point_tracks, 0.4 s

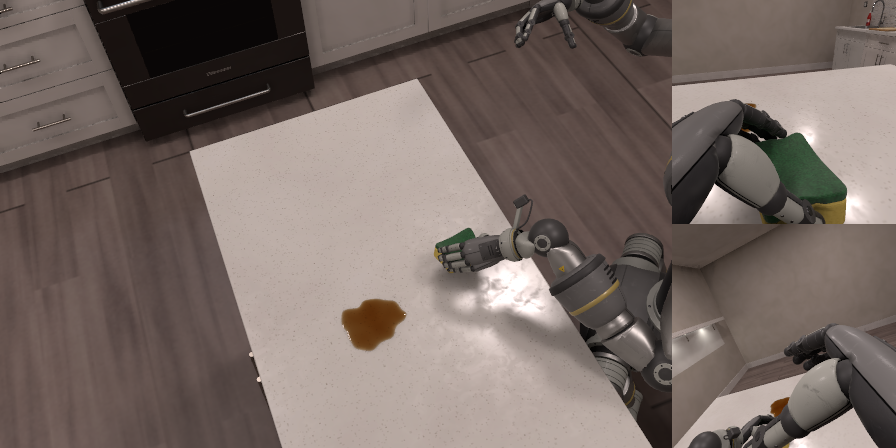R 413 -357 1484, -3 95 -31, -99 -8 -14, 81, tips 13 -10 103, 18 89 104, 3 90 105, -11 90 102, -24 88 86. L 256 46 1567, -28 3 96, 92 -29 28, 76, tips 13 7 104, 17 -81 106, 4 -83 106, -11 -81 102, -23 -80 90. Camera 1361, -10 -61 -79
0: (543.8, -12.8, 1.521)
1: (571.5, 42.7, 1.491)
2: (522.5, 36.9, 1.477)
3: (0.013, -0.010, 0.103)
4: (0.018, 0.089, 0.104)
5: (0.003, 0.090, 0.105)
6: (-0.011, 0.090, 0.102)
7: (-0.024, 0.088, 0.086)
10: (486.8, 245.7, 1.452)
11: (479.5, 238.7, 1.581)
12: (438.7, 252.4, 1.554)
13: (0.013, 0.007, 0.104)
14: (0.017, -0.081, 0.106)
15: (0.004, -0.083, 0.106)
16: (-0.011, -0.081, 0.102)
17: (-0.023, -0.080, 0.090)

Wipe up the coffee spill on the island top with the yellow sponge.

10: (484.3, 246.4, 1.452)
11: (474.5, 240.3, 1.579)
12: (439.2, 252.1, 1.556)
13: (0.013, 0.004, 0.105)
14: (0.017, -0.081, 0.105)
15: (0.004, -0.084, 0.105)
16: (-0.011, -0.077, 0.102)
17: (-0.023, -0.079, 0.091)
